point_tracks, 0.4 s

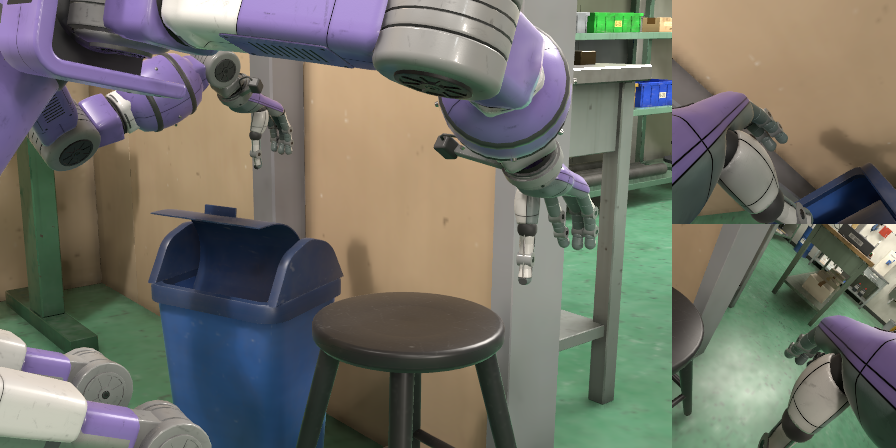R 253 38 1032, 11 93 34, 62 -33 71, 96, tips 15 -12 123, 21 106 124, 4 107 125, -13 107 122. L -120 -131 1629, 10 93 36, -53 36 -77, 73, tips 15 -3 125, 21 -91 126, 4 -90 125, -12 -91 122. Camera 878, -1 -98 -22
0: (544.0, 158.6, 0.991)
1: (524.5, 273.2, 0.991)
2: (567.4, 238.2, 1.074)
3: (0.015, -0.012, 0.123)
4: (0.021, 0.106, 0.124)
5: (0.004, 0.107, 0.125)
6: (-0.013, 0.107, 0.122)
10: (262.7, 90.7, 1.585)
11: (256.4, 160.8, 1.593)
12: (285.2, 146.1, 1.664)
13: (0.015, -0.003, 0.125)
14: (0.021, -0.091, 0.126)
15: (0.004, -0.090, 0.125)
16: (-0.012, -0.091, 0.122)

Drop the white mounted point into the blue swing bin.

0: (543.9, 158.8, 0.991)
1: (524.4, 273.3, 0.991)
2: (567.4, 238.3, 1.074)
5: (0.003, 0.107, 0.125)
10: (261.6, 89.4, 1.582)
11: (255.1, 159.6, 1.588)
12: (284.3, 145.2, 1.660)
15: (0.004, -0.091, 0.125)
